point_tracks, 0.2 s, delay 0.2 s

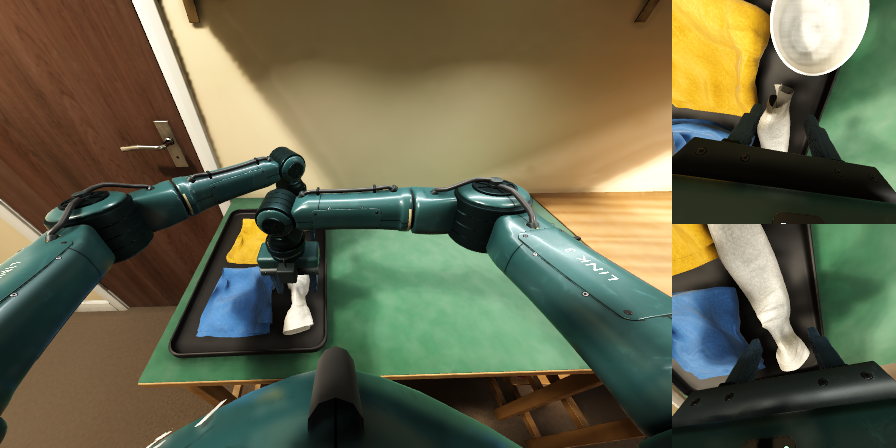R -86 138 509, 3 75 66, 100 -2 -2, 64. L -99 30 625, 2 74 67, 100 -1 -2, 60. Base. Head 0 42. Camera 1310, 0 -74 -67
0: (287.2, 249.0, 0.430)
1: (277.2, 285.9, 0.510)
2: (315.2, 285.3, 0.509)
10: (291.9, 197.9, 0.544)
11: (313.1, 233.8, 0.624)
12: (283.6, 234.1, 0.626)
base: (0.000, 0.000, 0.000)
head: (-0.001, 0.731)

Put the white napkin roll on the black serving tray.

0: (286.0, 242.8, 0.419)
1: (274.6, 281.5, 0.499)
2: (316.3, 280.8, 0.497)
10: (290.6, 191.1, 0.533)
11: (313.8, 228.7, 0.612)
12: (280.8, 229.0, 0.614)
head: (0.001, 0.732)
